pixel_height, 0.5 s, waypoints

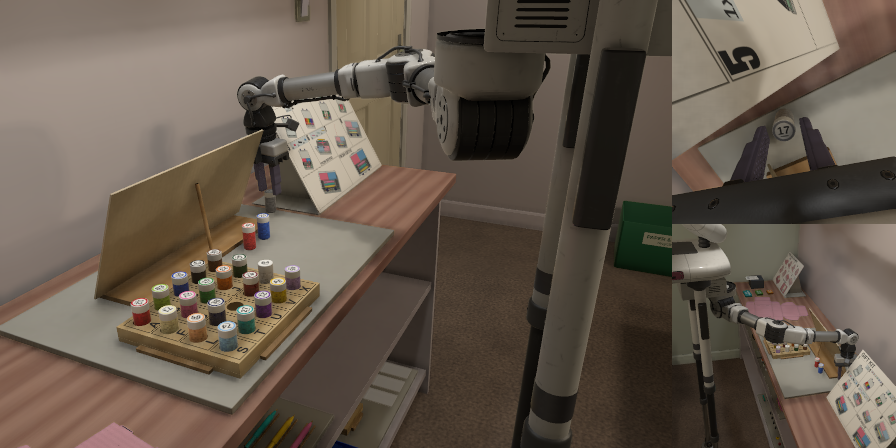R -163 451 1279, 7 99 8, 78 0 -62, 36. Base. Camera 525, 0 39 92, 100 1 0

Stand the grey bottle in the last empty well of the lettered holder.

R269192058499500500481 B500500500
